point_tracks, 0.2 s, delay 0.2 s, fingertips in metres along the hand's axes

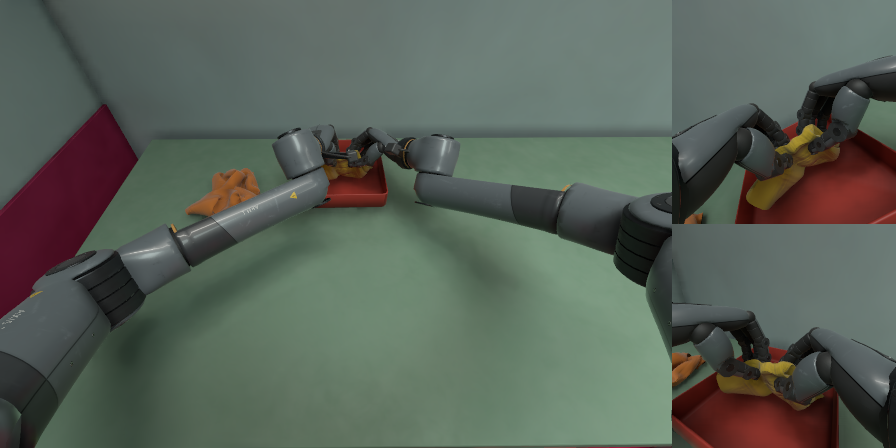R 39 -154 755, -68 39 62, -13 -90 42, 2, tips 17 39 122, 24 57 124, 6 57 124, -13 54 122. L -6 -155 747, 23 34 91, 2 93 -36, 1, tips 16 -39 122, 24 -55 124, 6 -57 125, -13 -51 121. Base. Head 0 49. Camera 535, 0 -66 -75
0: (390.5, 130.9, 0.680)
1: (351.8, 162.8, 0.750)
2: (350.5, 155.5, 0.759)
3 thumb: (0.017, 0.039, 0.122)
4 index: (0.024, 0.057, 0.124)
5 middle: (0.006, 0.057, 0.124)
6 ring: (-0.013, 0.054, 0.122)
10: (318.2, 126.7, 0.638)
11: (332.3, 161.7, 0.744)
12: (332.2, 154.4, 0.751)
13 thumb: (0.016, -0.039, 0.122)
14 index: (0.024, -0.055, 0.124)
15 middle: (0.006, -0.057, 0.125)
16 ring: (-0.013, -0.051, 0.121)
base: (0.000, 0.000, 0.000)
head: (-0.001, 0.849)

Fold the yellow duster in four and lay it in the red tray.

0: (391.4, 133.2, 0.679)
1: (352.6, 164.9, 0.749)
2: (351.4, 158.2, 0.758)
3 thumb: (0.018, 0.045, 0.119)
4 index: (0.024, 0.052, 0.122)
5 middle: (0.006, 0.054, 0.123)
6 ring: (-0.013, 0.054, 0.120)
10: (318.6, 128.4, 0.638)
11: (332.8, 163.6, 0.743)
12: (332.8, 156.4, 0.750)
13 thumb: (0.019, -0.053, 0.117)
14 index: (0.023, -0.046, 0.120)
15 middle: (0.006, -0.051, 0.122)
